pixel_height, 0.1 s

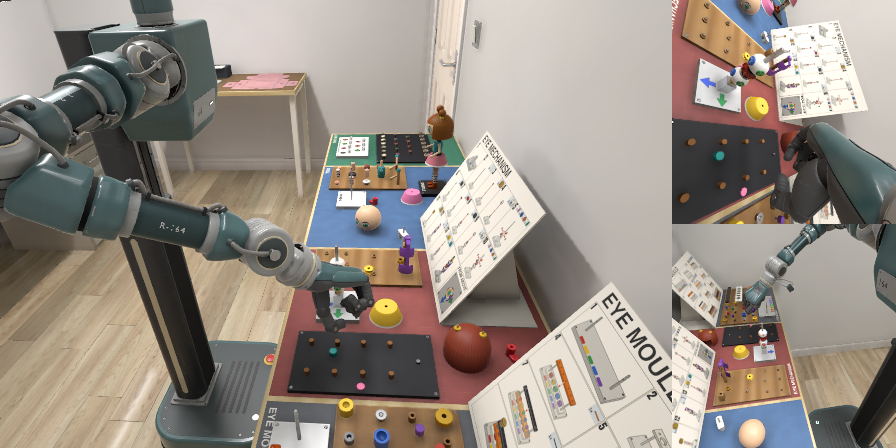R 9 506 509, 29 91 -28, 71 -2 70, 10, tips 17 29 107, 18 65 108, 7 44 74, -10 40 66, -21 39 59. Base. Camera 615, -2 52 85, 100 4 0

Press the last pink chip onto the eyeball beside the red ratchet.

R355340087513513507501t501500500m500500500r500500500l500500500 B500500500
